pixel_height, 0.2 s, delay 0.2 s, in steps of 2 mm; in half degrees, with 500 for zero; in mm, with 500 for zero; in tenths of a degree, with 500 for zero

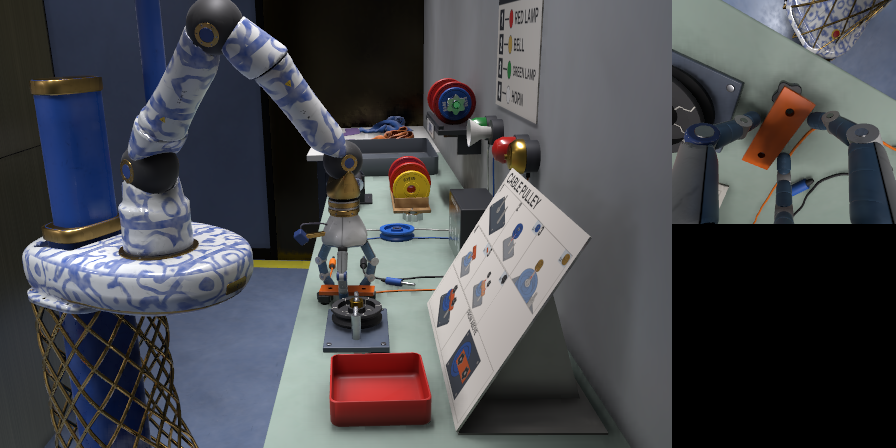R 5 466 1187, 0 100 0, 12 0 99, 60, tips 0 -39 147, 33 19 146, -33 19 147. Base. Camera 1345, -1 27 96, 100 3 0

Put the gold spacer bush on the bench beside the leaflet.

R345262465500504500494t500507499i497498500m504498500 B500500500
